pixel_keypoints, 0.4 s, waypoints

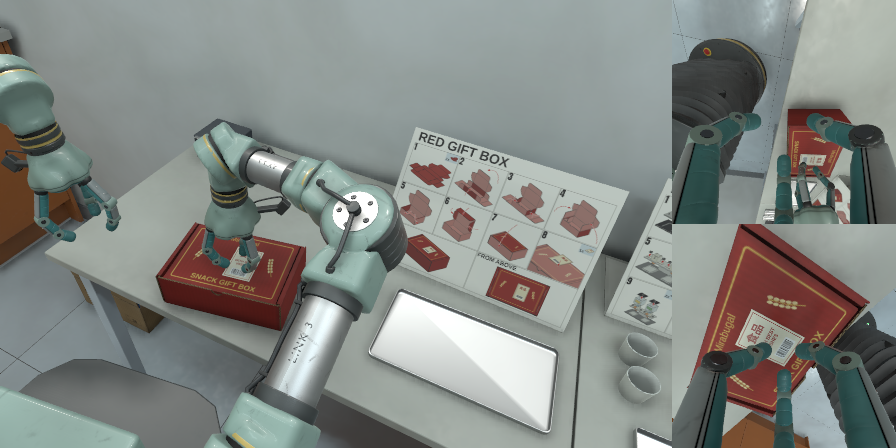R -186 67 850, -6 74 67, -25 64 -73, 32, tips 0 -25 147, 20 12 146, -20 12 146. L -422 -4 771, 11 76 64, -28 -59 76, 60, tips 0 38 147, 33 -19 146, -33 -19 146. Base. Camera 746, 6 -74 -67

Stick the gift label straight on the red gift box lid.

R432477393441534418416577391t500487500i513507500m487507500 L220407497259475500252518495t500500500i500500500m500500500
